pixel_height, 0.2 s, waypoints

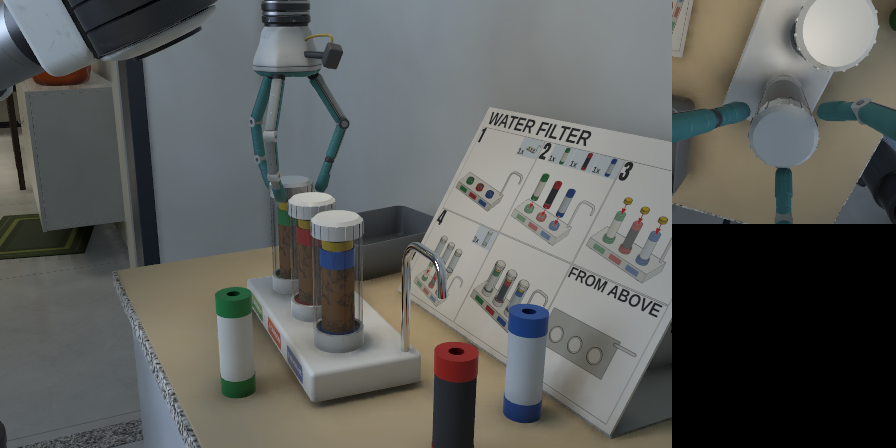R -62 225 919, 0 100 0, -97 0 -25, 64, tips 0 -39 199, 33 19 199, -33 19 199. Base. Camera 409, 0 29 96, 100 1 0

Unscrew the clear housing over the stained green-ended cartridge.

R290185184500573500501t500500500i500500500m499500500 B500500500
